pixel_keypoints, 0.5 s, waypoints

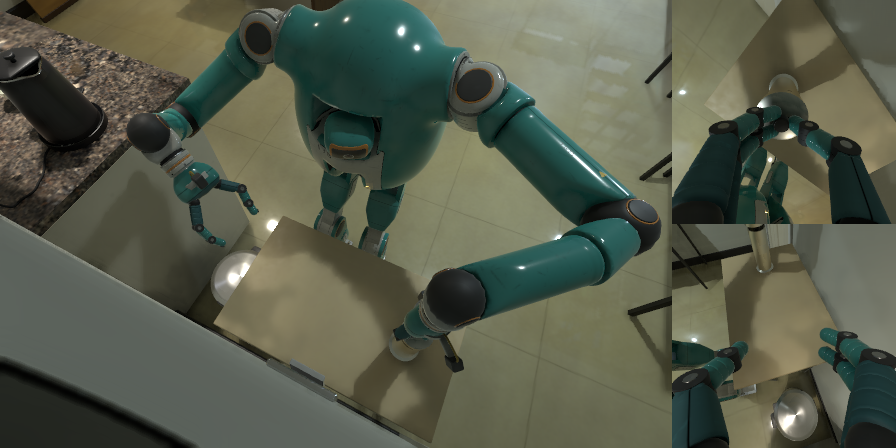R -215 1 713, 57 73 38, -64 68 -34, 79, tips 0 -49 145, 12 47 147, -12 47 146. L 157 203 637, 2 47 88, -96 25 -11, 7, tips 0 13 145, 12 -11 146, -12 -12 146. Base. Camera 835, -2 -47 -88

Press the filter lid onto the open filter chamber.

R358434500417475501380525498t500500500i500500500m500501500 L592642532573664527582659526t500488495i500508497m500509497
